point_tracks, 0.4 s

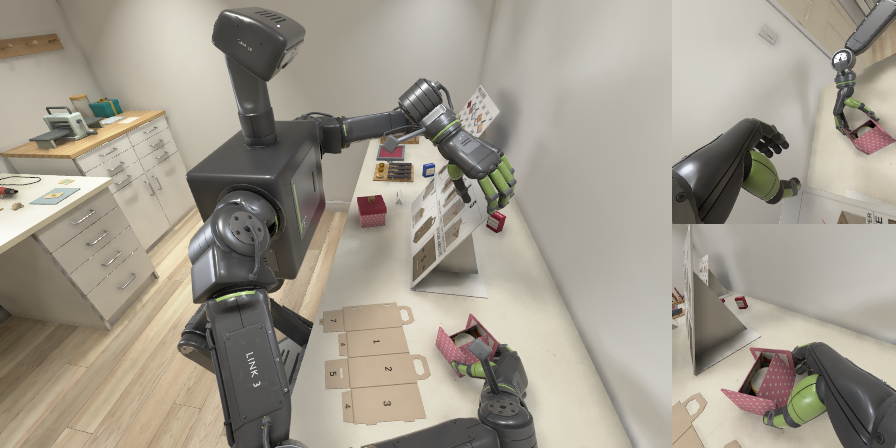R 281 271 624, -20 17 96, 93 -26 25, 76, tips 16 5 126, 20 96 125, 5 96 126, -12 93 122, -28 94 108. L 277 -43 596, 43 73 53, -45 -34 83, 46, tips 15 -17 124, 21 -77 125, 4 -78 126, -13 -78 122, -28 -80 109. Base. Camera 641, -7 -81 -59
0: (520.2, 374.8, 0.508)
1: (453.7, 365.8, 0.612)
2: (493.0, 348.4, 0.636)
3: (0.016, 0.005, 0.126)
4: (0.020, 0.096, 0.125)
5: (0.005, 0.096, 0.126)
6: (-0.012, 0.093, 0.122)
7: (-0.028, 0.094, 0.108)
10: (465.6, 147.1, 0.532)
11: (464.6, 196.2, 0.623)
12: (492.9, 205.7, 0.569)
13: (0.015, -0.017, 0.124)
14: (0.021, -0.077, 0.125)
15: (0.004, -0.078, 0.126)
16: (-0.013, -0.078, 0.122)
17: (-0.028, -0.080, 0.109)
base: (0.000, 0.000, 0.000)

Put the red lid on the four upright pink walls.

0: (520.0, 374.8, 0.509)
1: (456.8, 364.4, 0.615)
2: (490.1, 349.5, 0.634)
3: (0.015, 0.024, 0.125)
4: (0.020, 0.088, 0.126)
5: (0.005, 0.089, 0.126)
6: (-0.012, 0.092, 0.122)
10: (476.5, 111.6, 0.579)
11: (473.7, 162.0, 0.670)
12: (502.9, 166.2, 0.617)
13: (0.015, -0.016, 0.124)
